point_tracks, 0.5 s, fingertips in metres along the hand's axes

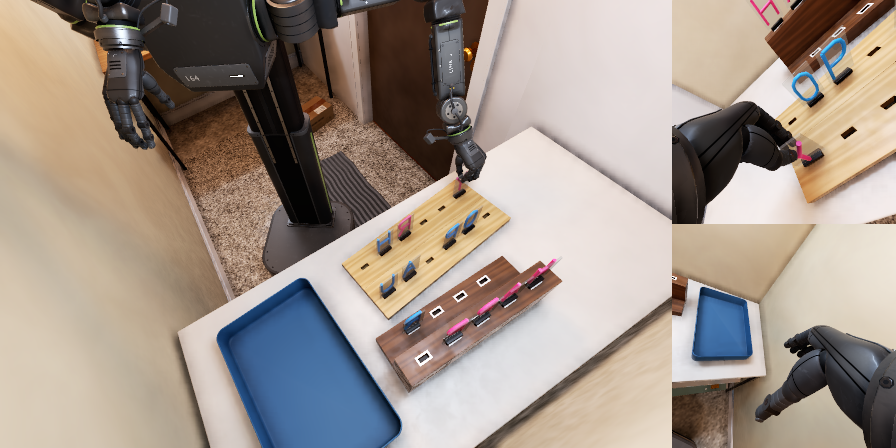R -311 -178 578, 14 53 84, -12 85 -51, 81, tips 13 -10 103, 18 89 104, 3 90 105, -11 90 102, -24 88 86. L 364 -132 935, 14 53 84, -58 -64 50, 3, tips 13 -28 105, 20 -43 106, 5 -44 106, -9 -34 55, -18 -33 50. Base. Camera 865, -14 -53 -84
0: (109.6, 56.8, 0.477)
1: (169.1, 102.6, 0.604)
2: (146.3, 142.4, 0.552)
3 thumb: (0.013, -0.010, 0.103)
4 index: (0.018, 0.089, 0.104)
5 middle: (0.003, 0.090, 0.105)
6 ring: (-0.011, 0.090, 0.102)
7 little: (-0.024, 0.088, 0.086)
10: (472.0, 146.0, 0.835)
11: (460.1, 174.4, 0.941)
12: (466.3, 178.9, 0.930)
13 thumb: (0.013, -0.028, 0.105)
14 index: (0.020, -0.043, 0.106)
15 middle: (0.005, -0.044, 0.106)
16 ring: (-0.009, -0.034, 0.055)
17 little: (-0.018, -0.033, 0.050)
base: (0.000, 0.000, 0.000)

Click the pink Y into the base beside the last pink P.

0: (109.5, 56.6, 0.478)
1: (169.0, 102.5, 0.604)
2: (146.2, 142.3, 0.552)
10: (475.0, 132.0, 0.739)
11: (462.1, 165.9, 0.844)
12: (468.2, 170.2, 0.834)
13 thumb: (0.020, -0.073, 0.072)
14 index: (0.012, -0.017, 0.090)
15 middle: (0.003, -0.021, 0.088)
16 ring: (-0.009, -0.034, 0.052)
17 little: (-0.017, -0.033, 0.048)
